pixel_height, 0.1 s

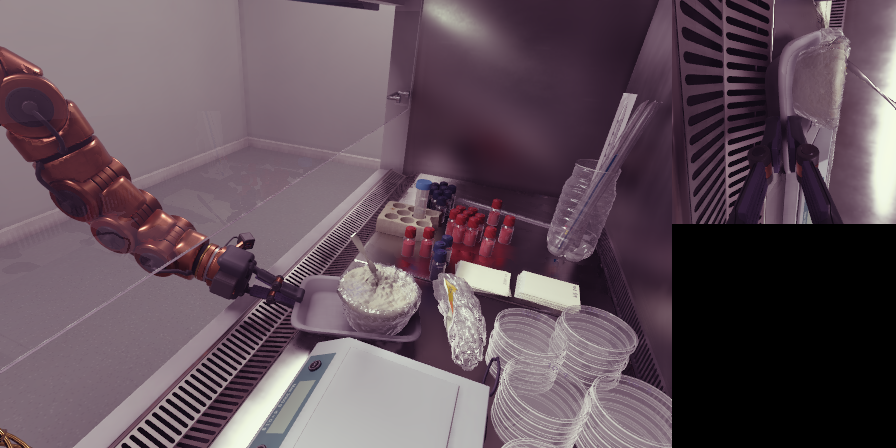R -55 411 517, 93 34 -13, 34 -94 -4, 5. Camera 439, 2 46 89, 100 -4 0

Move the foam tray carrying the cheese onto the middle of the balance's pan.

R286288029500515500501
